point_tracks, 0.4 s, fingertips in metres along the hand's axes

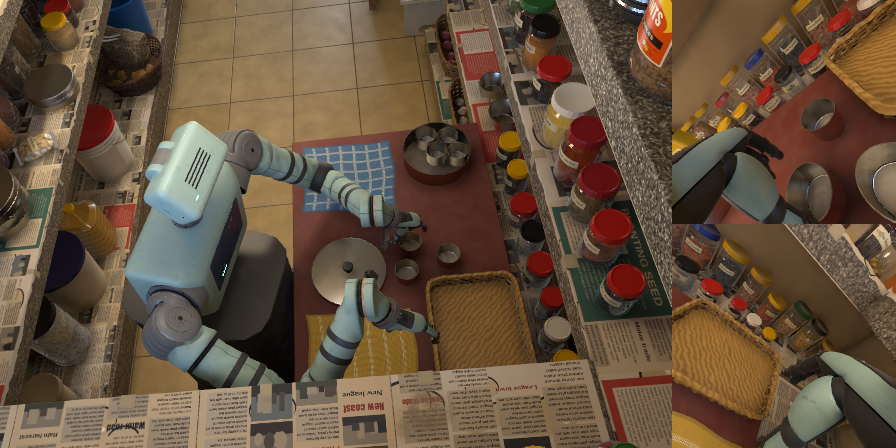R 166 238 1281, 10 52 85, 97 13 -20, 81, tips 13 -10 103, 18 89 104, 3 90 105. L 203 31 1595, 11 51 85, -92 38 -11, 50, tips 12 4 105, 12 -83 105, 5 -36 62. Base. Camera 2270, -11 -52 -85
0: (411.3, 310.5, 1.179)
1: (388.2, 328.1, 1.291)
2: (434.1, 335.9, 1.271)
3 thumb: (0.013, -0.010, 0.103)
4 index: (0.018, 0.089, 0.104)
5 middle: (0.003, 0.090, 0.105)
10: (409.5, 211.1, 1.493)
11: (397.8, 239.5, 1.591)
12: (421.1, 229.6, 1.599)
13 thumb: (0.012, 0.004, 0.105)
14 index: (0.012, -0.083, 0.105)
15 middle: (0.005, -0.036, 0.062)
base: (0.000, 0.000, 0.000)

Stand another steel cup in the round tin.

0: (411.2, 310.5, 1.179)
1: (388.1, 328.1, 1.291)
2: (434.0, 335.9, 1.270)
10: (409.4, 215.3, 1.513)
11: (397.4, 243.5, 1.610)
12: (421.3, 233.3, 1.619)
13 thumb: (0.012, 0.006, 0.105)
14 index: (0.012, -0.085, 0.105)
